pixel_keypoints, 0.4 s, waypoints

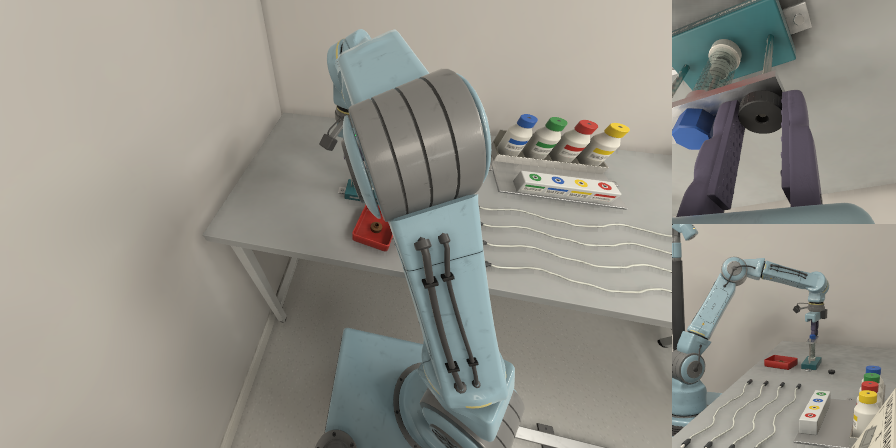R 32 -169 589, 0 61 79, -94 -26 20, 24. Camera 489, 0 -61 -79

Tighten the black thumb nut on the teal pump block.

R518318509518399497512386518
